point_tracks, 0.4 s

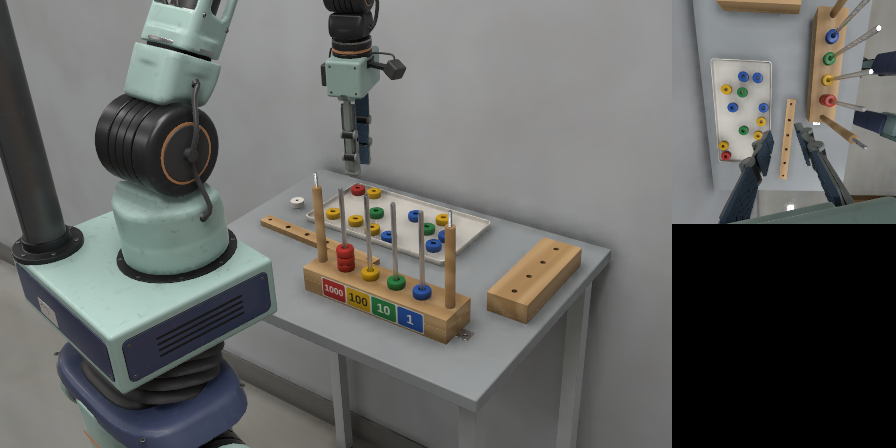R 37 -113 1405, 6 88 47, -36 46 -81, 39. Base. Camera 781, -7 -87 -49
0: (353.3, 89.0, 1.348)
1: (362.7, 149.7, 1.429)
2: (350.9, 163.5, 1.381)
base: (0.000, 0.000, 0.000)

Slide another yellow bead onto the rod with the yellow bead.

0: (351.4, 112.4, 1.448)
1: (357.7, 167.0, 1.531)
2: (352.6, 181.3, 1.481)
